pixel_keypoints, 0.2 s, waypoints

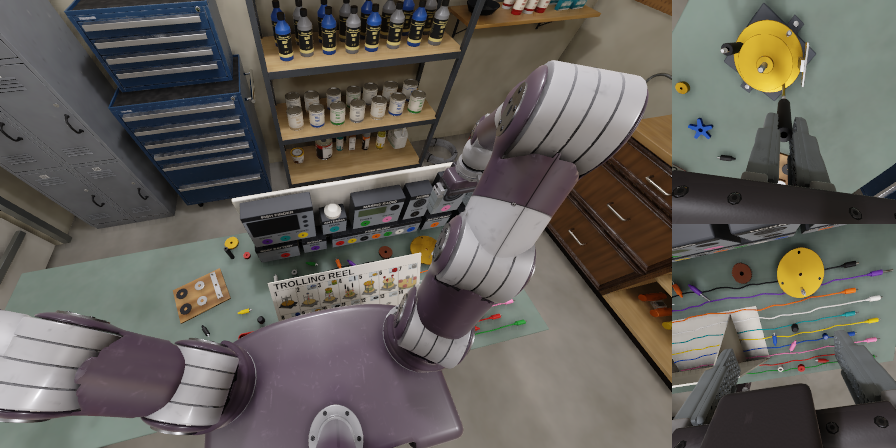R 305 -53 680, 0 54 84, 98 -18 12, 94. L -668 297 609, -1 55 84, -67 -62 40, 14. Base. Camera 896, 0 -54 -84

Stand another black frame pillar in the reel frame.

R631421500 L177671521228678513229688522 B500500500
